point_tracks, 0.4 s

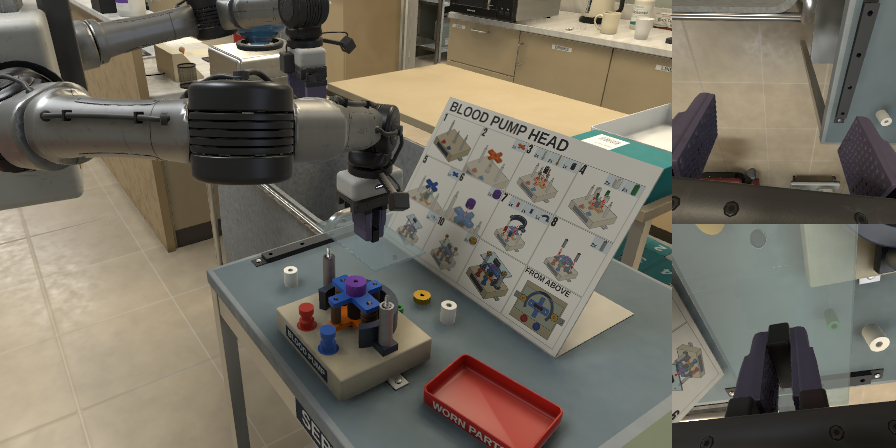R 54 7 915, 1 88 47, -85 26 -47, 13. L -59 -252 1114, 1 88 48, 38 44 -81, 94. Base. Camera 563, -1 -88 -48
0: (369.4, 159.3, 0.858)
1: (375.9, 224.7, 0.923)
2: (359.4, 230.0, 0.907)
10: (303.5, 35.3, 1.056)
11: (315.8, 105.1, 1.067)
12: (296.3, 90.4, 1.160)
base: (0.000, 0.000, 0.000)

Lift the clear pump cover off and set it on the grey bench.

0: (373.0, 185.8, 0.944)
1: (376.0, 244.9, 1.006)
2: (367.0, 248.0, 0.997)
10: (303.5, 35.2, 1.056)
11: (315.7, 105.1, 1.067)
12: (296.3, 90.4, 1.160)
